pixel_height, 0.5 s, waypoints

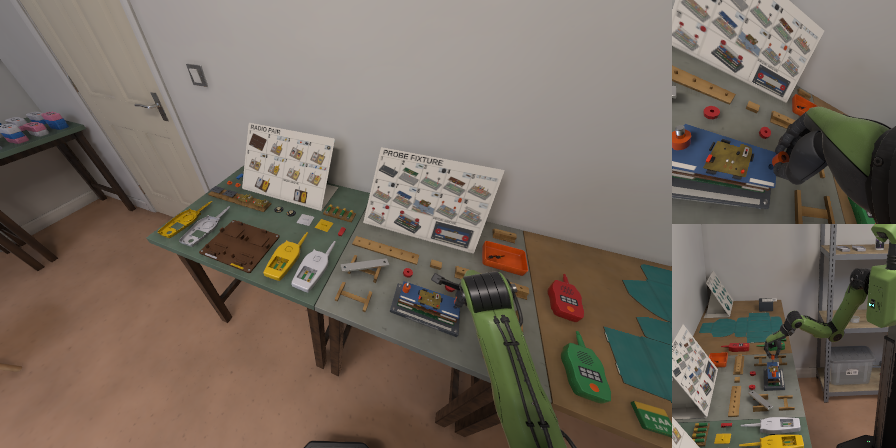R 327 593 339, 1 100 2, 62 -2 78, 11, tips 15 34 124, 24 60 125, 6 59 124, -10 44 55. Base. Camera 699, 0 69 73, 100 0 0

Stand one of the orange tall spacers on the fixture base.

R456303083500497500489t500511497i499495498m500494497r500500500 B500500500
